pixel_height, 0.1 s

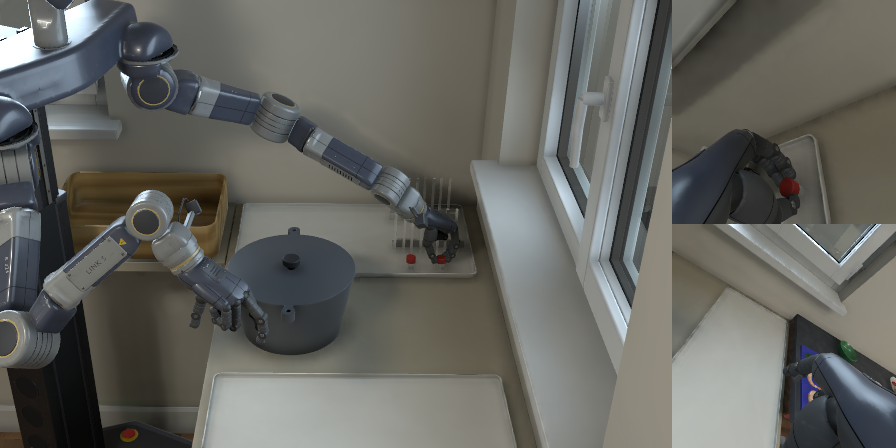R -171 950 1248, 0 100 0, 96 0 -26, 96, tips 15 -13 123, 24 106 124, 6 106 125, -10 40 66, -21 39 60. L 250 1170 1810, 7 100 3, -94 7 -34, 14, tips 15 -32 124, 24 -60 125, 6 -61 126, -10 -40 62, -21 -39 57. Base. Camera 1206, 0 51 86, 100 -1 0

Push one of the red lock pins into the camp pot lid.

R227327256t500500500i500500500m500500500r500500500l500500500 L440256036500500500486t501482494i498508497m500510496r500500497l500499497
